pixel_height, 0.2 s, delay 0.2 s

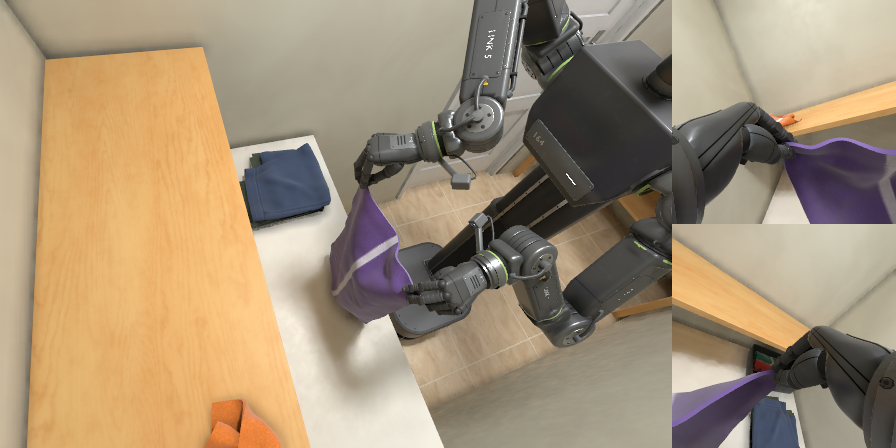R 116 456 337, -28 96 -5, -96 -28 7, 0, tips 10 32 105, 20 40 105, 6 43 107, -8 36 47, -18 35 43. L 200 509 151, -68 73 -5, 56 57 60, 0, tips 11 -34 105, 21 -41 105, 5 -41 105, -8 -36 47, -18 -35 42. Base. Camera 980, 12 87 47, 99 -14 0

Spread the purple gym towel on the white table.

R357179517495475522500t510545470i493480489m496476483r500499500l500500500 L406291492481513496500t508457470i490521487m497521485r500500500l501501501 B500500500
